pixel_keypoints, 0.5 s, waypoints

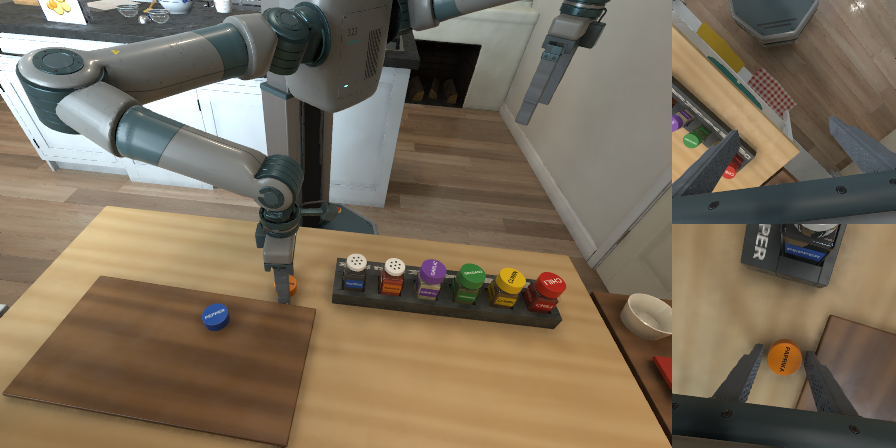R -104 124 703, -5 73 68, 0 68 -73, 60. L 408 -240 691, -5 73 68, 65 -49 57, 128. Base. Camera 593, 5 -73 -68

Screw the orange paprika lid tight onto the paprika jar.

R446523487450567478448599502 L726229500707310500684341500 B500500500
